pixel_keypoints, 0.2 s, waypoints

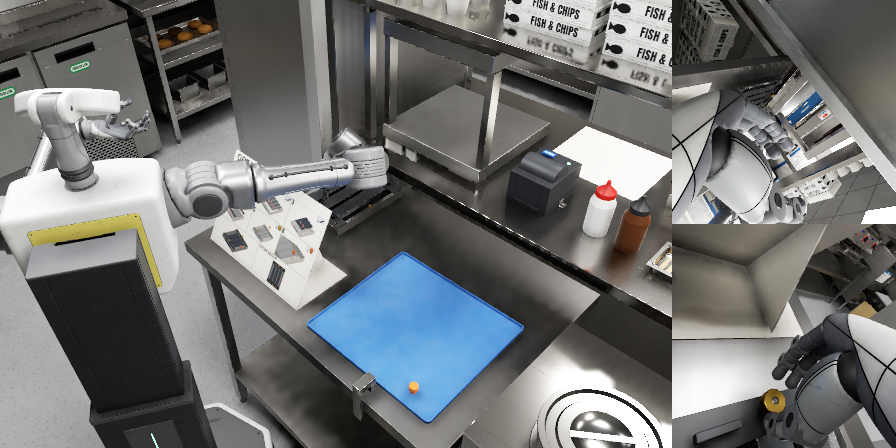R -67 -73 1902, 4 75 66, -100 1 5, 35, tips 14 26 134, 26 76 135, 7 76 136, -11 44 69. L -614 -354 1854, 74 -57 -34, -65 -49 -59, 50, tips 13 -17 134, 26 -84 135, 7 -84 135, -11 -44 71. Base. Camera 2113, -5 -76 -65

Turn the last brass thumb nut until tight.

R475418501487459507469468494t500500500i499500500m500500500r500500501 L278364500291317498312339501t500500500i500499500m500499500r500500500 B500500500
